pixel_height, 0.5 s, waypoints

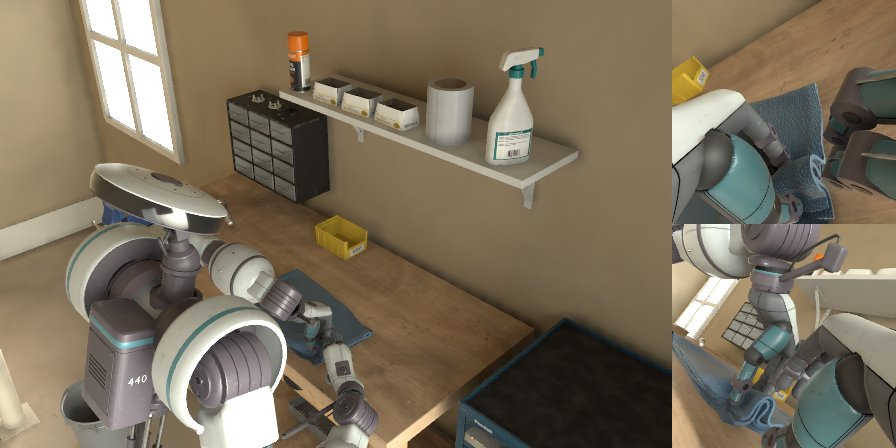R -43 1194 1333, -11 61 78, -9 -79 61, 45, tips 22 25 154, 30 91 155, 6 91 155. L -83 1222 1431, 1 100 1, -55 1 -84, 21, tips 21 -34 154, 30 -75 155, 6 -77 155. Camera 1255, -1 50 86, 100 3 0

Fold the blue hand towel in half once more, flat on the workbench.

R332359061500500500501t500500500i500500500m500500500 L318343034500500500480t501485496i500509497m500505498
